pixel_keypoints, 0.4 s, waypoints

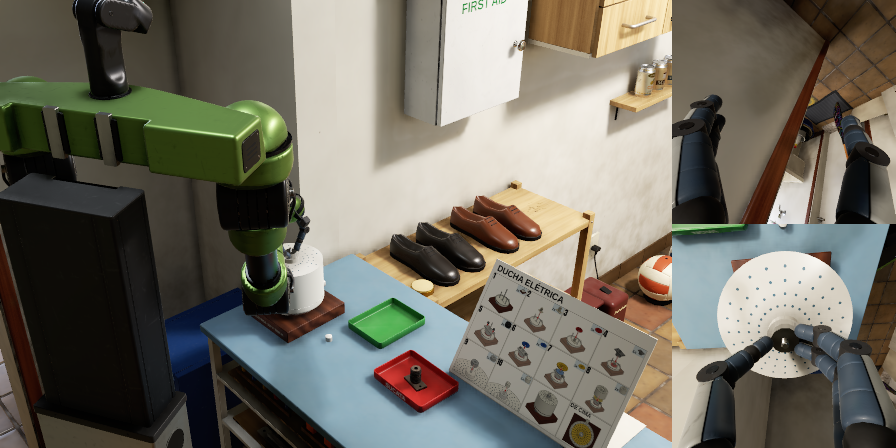R -119 65 2060, 1 87 49, -74 34 -58, 23, tips 0 -21 144, 12 20 146, -12 19 146. L -836 -44 2184, -20 56 81, -37 72 -59, 126, tips 0 75 145, 12 -74 147, -12 -74 147. Base. Camera 2129, -2 -87 -49

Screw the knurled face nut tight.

R452476499459536492450536506t500514495i500490497m500489496 L196437500185503500216448500 B500500500
